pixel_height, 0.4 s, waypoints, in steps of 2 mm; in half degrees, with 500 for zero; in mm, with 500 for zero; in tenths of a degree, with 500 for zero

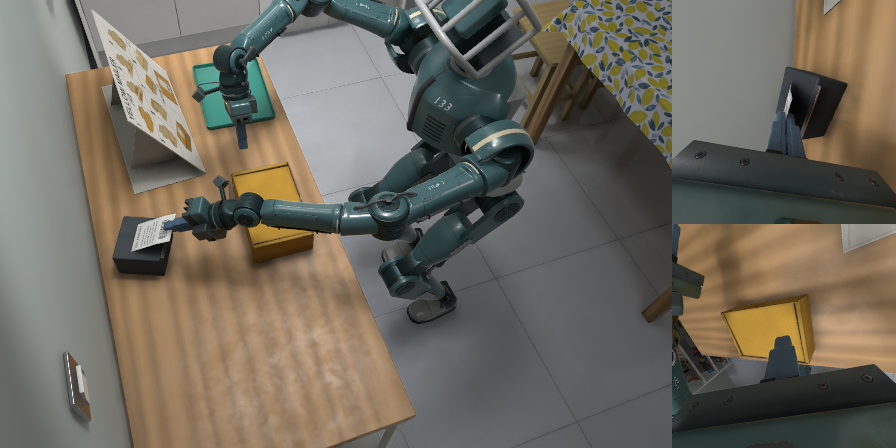R -159 1147 988, 11 91 -41, -29 42 86, 0. L -308 1190 764, -89 44 4, 44 90 -2, 0. Base. Camera 2120, 5 83 55, 100 -6 0

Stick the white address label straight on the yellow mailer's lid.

R242142486500500500501 L191208486500500501499 B500500500
